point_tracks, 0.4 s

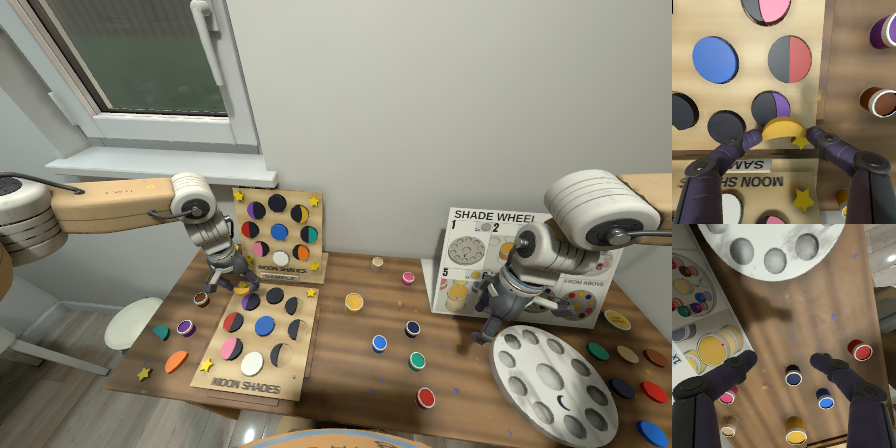R 302 204 475, 0 73 69, -50 60 -63, 52, tips 0 -35 146, 0 34 147. L -259 174 613, -1 72 69, -100 -6 5, 42, tips 0 30 146, 0 -29 146. Base. Camera 622, 0 -72 -69
0: (507.7, 290.0, 0.392)
1: (479.3, 305.3, 0.498)
2: (475.9, 335.0, 0.452)
3: (0.000, -0.035, 0.146)
4: (0.000, 0.034, 0.147)
10: (225.7, 259.9, 0.530)
11: (229.2, 285.7, 0.615)
12: (251.4, 287.4, 0.612)
13: (0.000, 0.030, 0.146)
14: (0.000, -0.029, 0.146)
base: (0.000, 0.000, 0.000)

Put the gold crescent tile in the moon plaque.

0: (507.7, 290.1, 0.392)
1: (479.2, 305.4, 0.498)
2: (475.8, 335.2, 0.452)
10: (246.9, 268.1, 0.513)
11: (250.0, 298.9, 0.587)
12: (267.5, 290.0, 0.606)
13: (0.000, 0.021, 0.144)
14: (0.000, -0.017, 0.143)
